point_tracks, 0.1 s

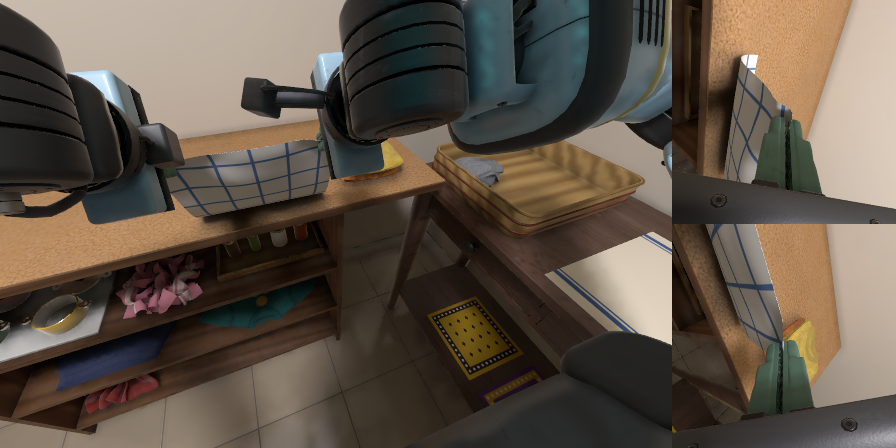R -14 -117 351, -26 -11 96, -20 -97 -16, 2. L -212 -69 305, -26 -10 96, -20 -97 -15, 2. Base. Head -19 45. Camera 1192, 0 -71 -70
0: (353.0, 113.2, 0.235)
1: (326.5, 147.6, 0.352)
2: (323.4, 132.0, 0.349)
10: (98.2, 147.3, 0.190)
11: (159.3, 157.5, 0.303)
12: (164.7, 175.1, 0.307)
base: (0.000, 0.000, 0.000)
head: (-0.329, 0.781)

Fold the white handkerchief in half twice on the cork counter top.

0: (357.4, 46.0, 0.198)
1: (327.5, 116.3, 0.316)
2: (324.0, 100.0, 0.314)
10: (42.2, 69.6, 0.153)
11: (138.7, 123.6, 0.268)
12: (144.0, 142.3, 0.270)
head: (-0.326, 0.781)
